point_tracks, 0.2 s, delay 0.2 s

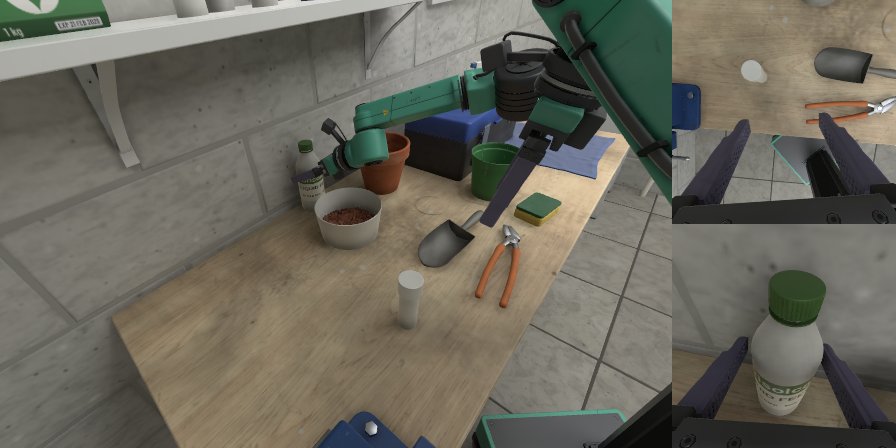R -76 -139 835, -66 9 74, 60 -53 60, 80. L 214 -33 412, -12 70 71, 56 -54 63, 78. Camera 500, -8 -79 -61
0: (336.2, 159.8, 0.746)
1: (293.5, 179.0, 0.805)
2: (318.1, 163.0, 0.865)
10: (554.2, 111.0, 0.328)
11: (506.3, 180.8, 0.443)
12: (488.7, 217.3, 0.382)

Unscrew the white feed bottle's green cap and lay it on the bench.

0: (336.1, 159.6, 0.746)
1: (294.2, 178.4, 0.807)
2: (317.4, 163.4, 0.863)
10: (554.1, 111.0, 0.328)
11: (506.3, 180.8, 0.443)
12: (488.7, 217.3, 0.382)
